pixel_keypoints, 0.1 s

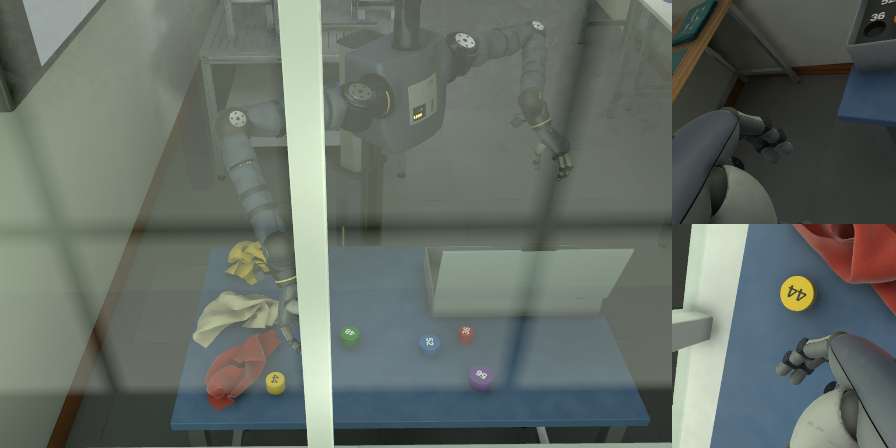R -49 260 1549, 74 64 -19, -52 73 45, 68, tips 15 6 125, 24 88 126, 7 88 125, -10 41 66, -21 39 59. L 640 -158 2030, 2 80 60, -72 -41 56, 60, tips 15 -9 124, 24 -84 125, 7 -85 125, -10 -40 66, -21 -39 60. Base. Camera 1272, -2 -80 -60

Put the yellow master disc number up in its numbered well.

R446616505480657480473687492t500500500i500500500m500500500r500500500l500500500 L717368500699414499721427501t500500500i500500500m500500500r500500500l500500500 B500500500
